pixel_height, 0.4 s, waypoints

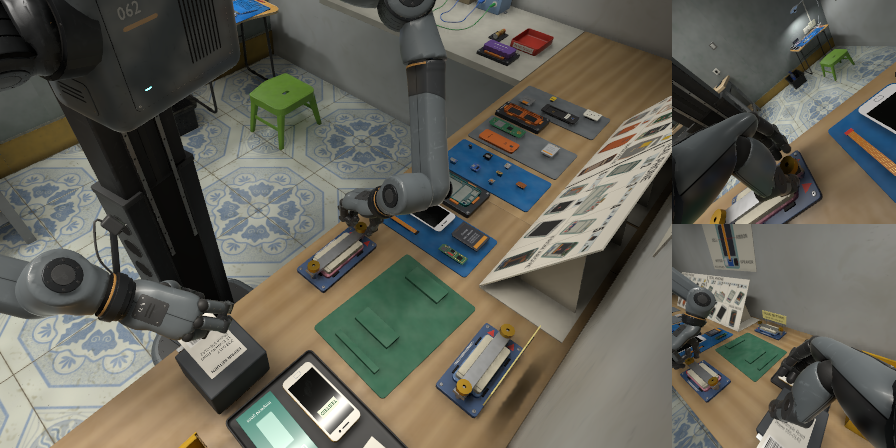R -188 617 375, 27 82 51, 88 0 -48, 34, tips 17 21 123, 26 72 124, 6 72 125, -13 40 67. L 71 761 675, -2 100 3, 71 4 -71, 32, tips 17 -22 124, 26 -71 125, 6 -71 125, -13 -40 67. Base. Camera 819, 1 75 66, 100 -2 0

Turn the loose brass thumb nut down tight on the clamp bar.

R209303202500500500501t499500500i500500500m500500500r500500500 L359223058500398500501t500500500i500499500m500500500r500500499 B500500500
